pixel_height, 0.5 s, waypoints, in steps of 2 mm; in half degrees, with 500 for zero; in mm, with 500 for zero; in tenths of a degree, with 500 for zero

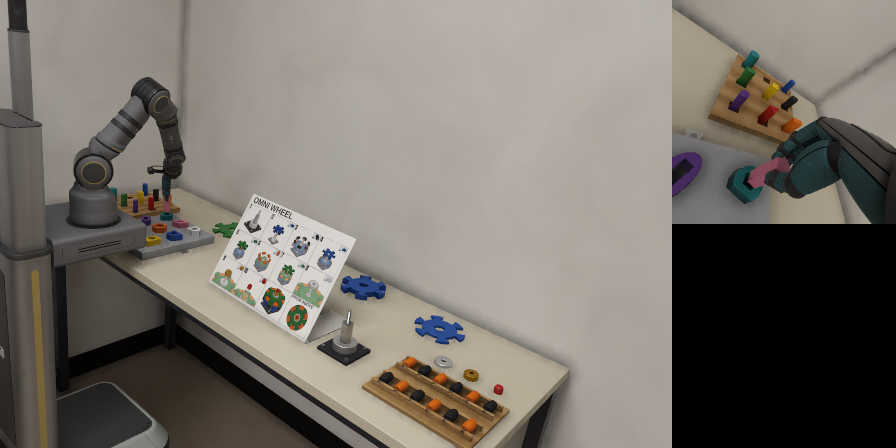R -535 683 2010, -1 100 -1, -33 1 94, 11, tips 13 27 104, 18 50 105, 4 51 105. Base. Camera 1597, 4 33 94, 99 -13 0

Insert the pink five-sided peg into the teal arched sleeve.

R166197454500498502489t502516495i498490496m500494497 B500500500
